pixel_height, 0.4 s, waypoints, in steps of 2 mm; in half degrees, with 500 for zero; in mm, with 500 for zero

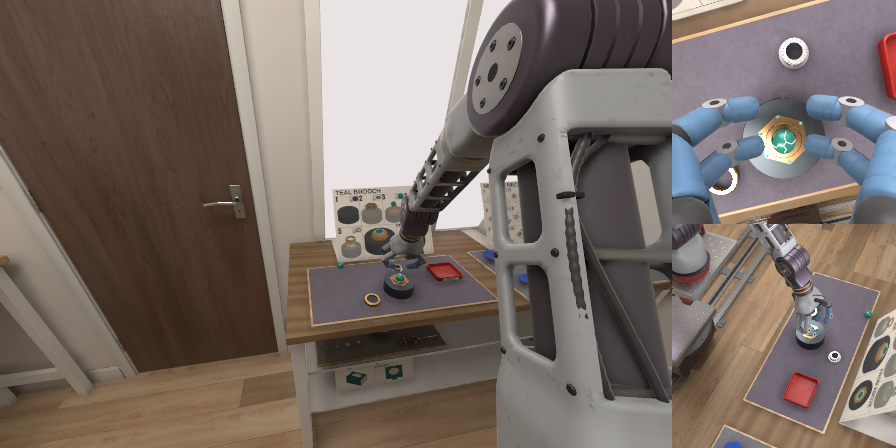R 214 437 622, 3 92 40, 100 0 -6, 34, tips 18 -26 130, 18 25 130, -18 25 130, -18 -25 130. Camera 1332, 0 43 90, 100 0 0

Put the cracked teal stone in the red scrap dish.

R399265445500499500497t500501500i500498500m500498500r500502500
